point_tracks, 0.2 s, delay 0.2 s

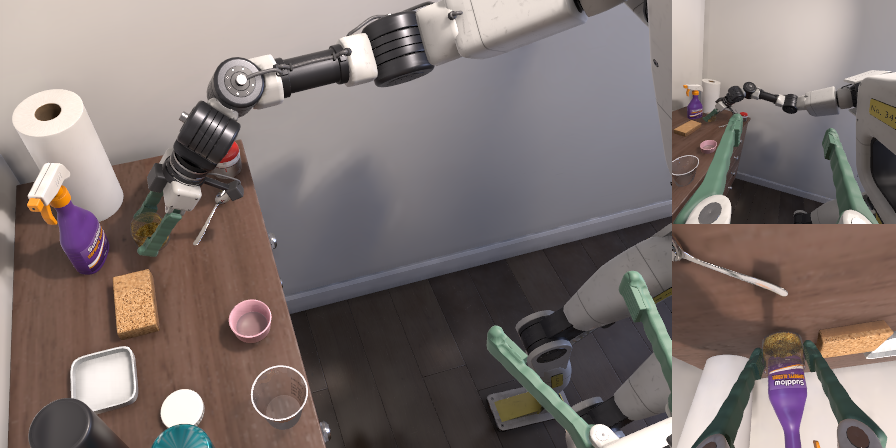R -330 13 1057, -55 61 57, 28 77 -57, 60. L 214 85 561, -33 -72 62, 93 -36 8, 124. Camera 905, 0 -60 -80
0: (174.0, 186.3, 0.990)
1: (144.3, 213.1, 1.080)
2: (148.9, 248.8, 1.035)
10: (648.1, 434.4, 0.487)
11: (633.8, 286.1, 0.567)
12: (494.3, 342.9, 0.555)

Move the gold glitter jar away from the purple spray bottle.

0: (210.8, 184.2, 0.972)
1: (177.7, 212.7, 1.061)
2: (183.5, 246.6, 1.019)
10: (648.3, 434.4, 0.487)
11: (633.9, 286.0, 0.567)
12: (494.5, 342.9, 0.555)
